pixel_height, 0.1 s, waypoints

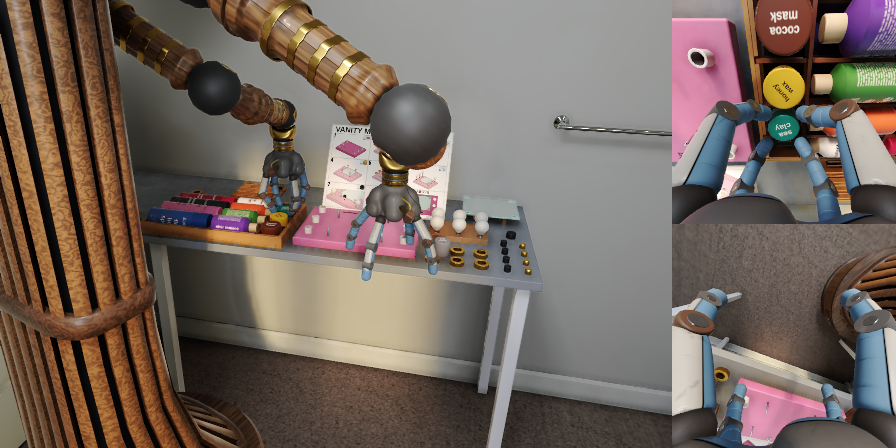R 136 558 1094, 0 100 0, -84 0 55, 195, tips 0 -110 179, 109 0 179, 0 109 179, -109 0 179. L -147 591 1480, 0 100 2, -85 1 -53, 55, tips 0 37 179, 37 0 179, 0 -38 179, -38 0 179. Base. Camera 653, 1 40 92, 100 -2 0

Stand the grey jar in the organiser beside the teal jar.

R389254095500500500500t500500500 L284190110500500500501t500500500i500500500m500499500r500501500 B500500500
